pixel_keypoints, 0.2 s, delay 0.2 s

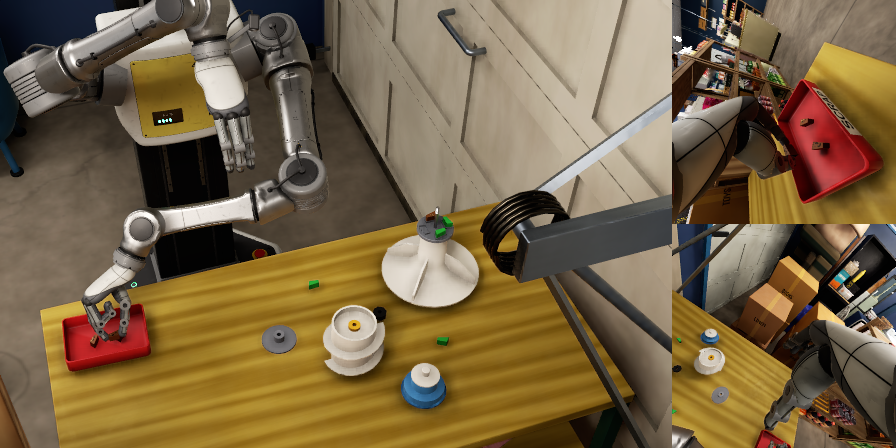R -172 -144 1583, -1 71 71, 33 67 -67, 104, tips 9 -10 133, 25 112 135, 7 113 135, -11 113 131. L -457 222 1876, 16 95 27, 94 -23 25, 9, tips 16 -33 134, 17 -66 136, 7 -49 68, -11 -47 60. Base. Camera 1544, 1 -71 -70

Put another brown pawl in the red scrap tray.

L265578501283658500273661501t500490497i501511496m500500500r500501500 B500500500
